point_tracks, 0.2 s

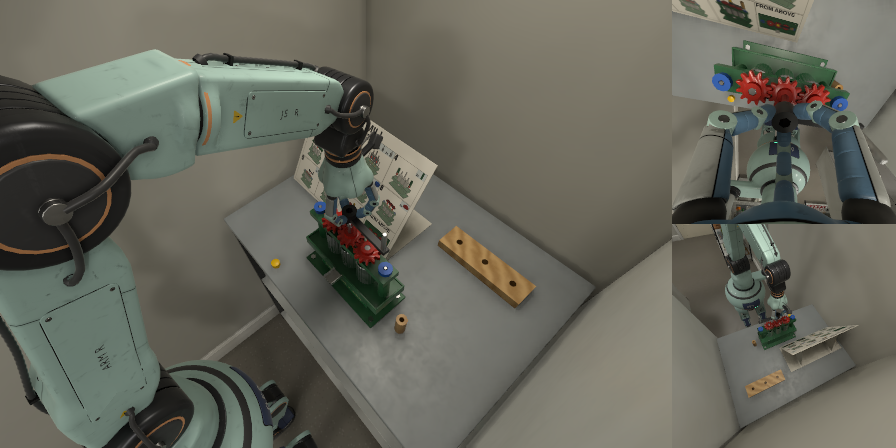R 25 -25 671, 9 57 81, 36 74 -56, 23, tips 0 -19 145, 18 10 146, -17 10 145. Base. Camera 1659, -7 -57 -82
0: (343.8, 167.5, 0.573)
1: (343.8, 202.7, 0.683)
2: (352.1, 218.6, 0.659)
3: (0.000, -0.019, 0.145)
4: (0.018, 0.010, 0.146)
5: (-0.017, 0.010, 0.145)
base: (0.000, 0.000, 0.000)

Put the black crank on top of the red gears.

0: (343.8, 167.9, 0.574)
1: (345.2, 205.7, 0.680)
2: (350.7, 216.1, 0.664)
3: (0.000, -0.004, 0.138)
4: (-0.002, -0.002, 0.134)
5: (0.002, -0.001, 0.134)
